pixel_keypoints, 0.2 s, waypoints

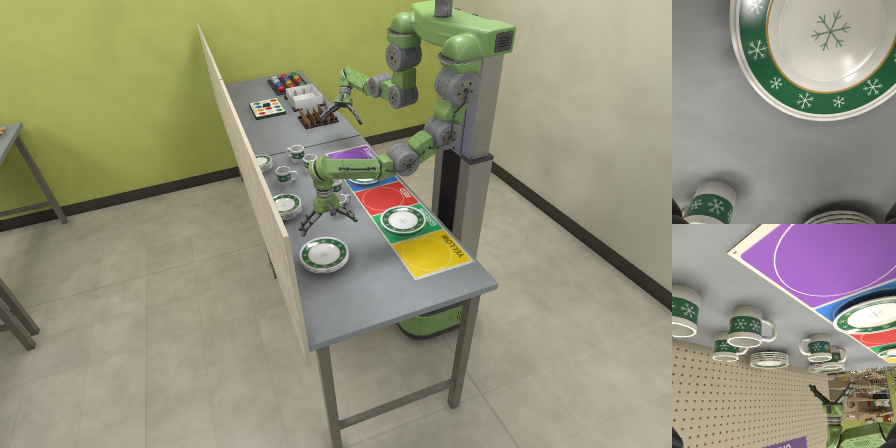R 22 -520 2218, -16 99 -4, 94 14 -30, 126, tips 18 -101 127, 18 102 128, -18 102 128, -18 -102 129. L -27 12 1617, 8 78 62, -94 26 -21, 126, tips 19 101 127, 18 -102 129, -18 -102 128, -18 101 129. Base. Camera 1919, -7 -79 -61

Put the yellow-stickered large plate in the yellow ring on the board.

R507314500490347500517350500t500500500i500500500m500500500r500500500 L485479480468527480506511481t500500500i500500500m500501500r500500500 B500500500
